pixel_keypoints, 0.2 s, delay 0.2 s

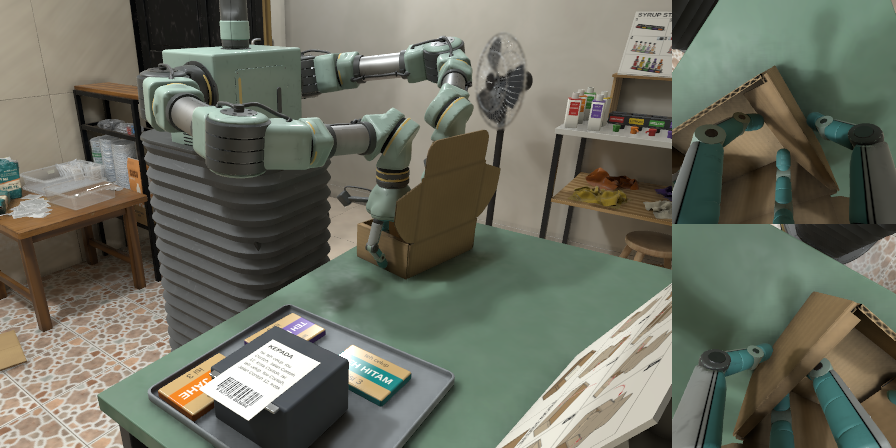R 105 64 993, 2 92 40, 70 -30 65, 6, tips 0 -22 144, 5 -2 148, -5 -3 148. L 222 6 1092, 1 94 35, 75 -24 61, 53, tips 0 38 147, 30 -17 147, -26 -16 147. Base. Camera 454, 1 -93 -38

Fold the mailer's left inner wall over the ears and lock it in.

R555463501545557494561545507t500512495i473489479m528490480 L610420501614499495599507506t500500500i493504500m506504500
